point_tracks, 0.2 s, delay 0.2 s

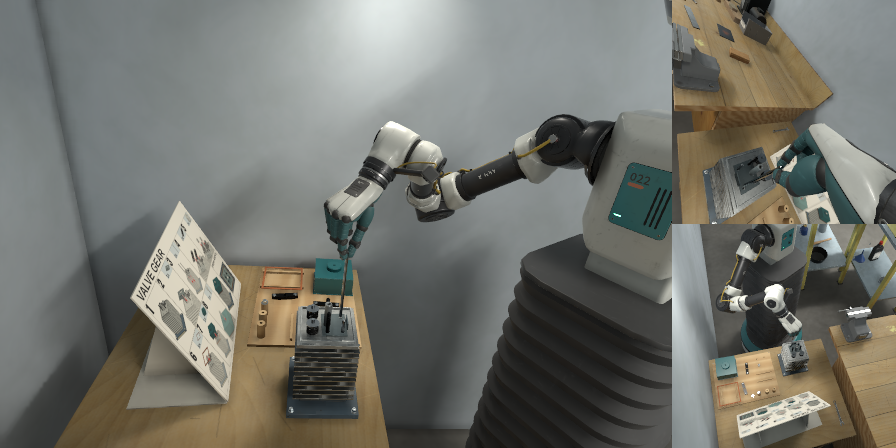R 20 52 778, -14 91 38, -71 17 -68, 0, tips 16 39 124, 16 55 125, 7 45 63, -10 43 56, -22 42 51. Base. Camera 698, 8 -90 -43
0: (356.2, 190.3, 0.732)
1: (349.5, 249.6, 0.784)
2: (342.1, 251.9, 0.771)
3: (0.016, 0.039, 0.124)
4: (0.016, 0.055, 0.125)
5: (0.007, 0.045, 0.063)
6: (-0.010, 0.043, 0.056)
7: (-0.022, 0.042, 0.051)
base: (0.000, 0.000, 0.000)

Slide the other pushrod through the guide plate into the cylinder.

0: (356.3, 192.0, 0.734)
1: (349.6, 251.0, 0.786)
2: (342.2, 253.3, 0.773)
3: (0.018, 0.050, 0.121)
4: (0.018, 0.044, 0.122)
5: (0.006, 0.045, 0.063)
6: (-0.011, 0.043, 0.056)
7: (-0.021, 0.041, 0.051)
